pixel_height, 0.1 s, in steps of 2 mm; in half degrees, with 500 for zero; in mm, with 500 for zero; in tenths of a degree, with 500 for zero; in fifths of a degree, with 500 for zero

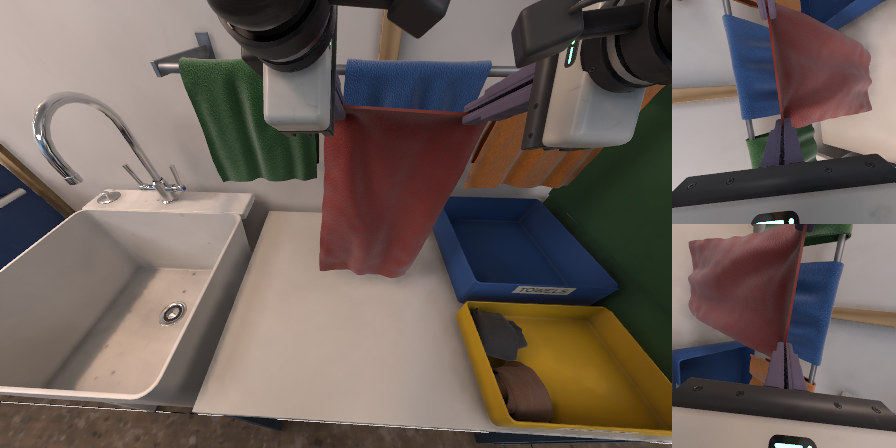R 196 113 331, -1 56 83, 3 -83 56, 3. L 0 108 338, 19 58 79, -3 81 -59, 3. Base. Head 0 45. Camera 1357, 0 71 71, 100 0 0

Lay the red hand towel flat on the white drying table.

R473111623500501500497 L332106625501499501497 B500500500 E501500
